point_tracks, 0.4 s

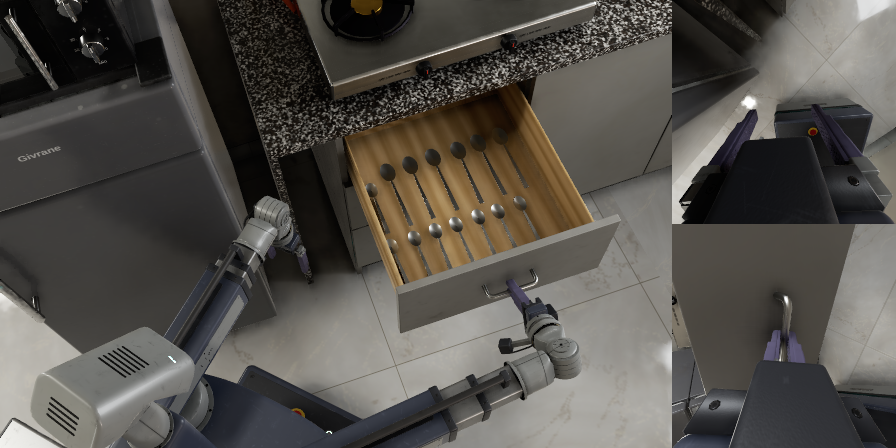R 378 138 1621, -20 -48 85, 24 82 52, 10. L -115 89 1834, 9 47 88, 88 37 -29, 80. Camera 1635, -9 -47 -88
0: (535.4, 320.3, 1.519)
1: (510.5, 282.0, 1.613)
2: (512.1, 292.7, 1.629)
10: (279.6, 237.1, 1.729)
11: (305.4, 267.6, 1.819)
12: (269.7, 251.8, 1.849)

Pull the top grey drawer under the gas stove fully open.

0: (536.2, 326.1, 1.514)
1: (511.6, 289.4, 1.612)
2: (512.7, 296.7, 1.622)
10: (279.6, 237.4, 1.729)
11: (305.4, 267.8, 1.820)
12: (269.7, 252.1, 1.849)
